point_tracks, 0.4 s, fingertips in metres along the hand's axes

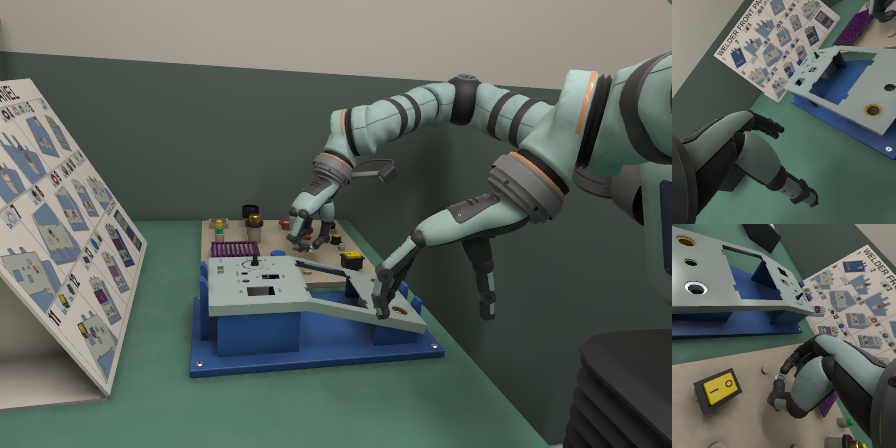R -41 42 758, -7 95 29, -70 16 -70, 4, tips 14 26 91, 15 48 91, 5 38 53. L 90 75 450, -10 95 29, 99 8 9, 81, tips 13 10 103, 17 -88 105, 3 -88 105. Base. Camera 294, 7 -95 -29
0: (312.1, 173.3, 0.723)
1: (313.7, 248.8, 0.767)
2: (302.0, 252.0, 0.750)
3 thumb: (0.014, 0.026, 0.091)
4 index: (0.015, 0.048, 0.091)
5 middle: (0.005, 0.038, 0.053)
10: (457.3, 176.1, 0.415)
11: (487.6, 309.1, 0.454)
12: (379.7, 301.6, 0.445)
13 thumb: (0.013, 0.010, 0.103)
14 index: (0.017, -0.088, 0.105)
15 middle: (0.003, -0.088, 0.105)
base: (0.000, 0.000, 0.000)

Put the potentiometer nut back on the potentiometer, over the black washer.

0: (293.9, 161.9, 0.661)
1: (293.9, 244.4, 0.705)
2: (285.8, 248.3, 0.687)
3 thumb: (0.015, 0.032, 0.088)
4 index: (0.016, 0.043, 0.088)
5 middle: (0.005, 0.037, 0.054)
10: (457.6, 176.1, 0.415)
11: (487.8, 309.1, 0.454)
12: (379.9, 301.5, 0.445)
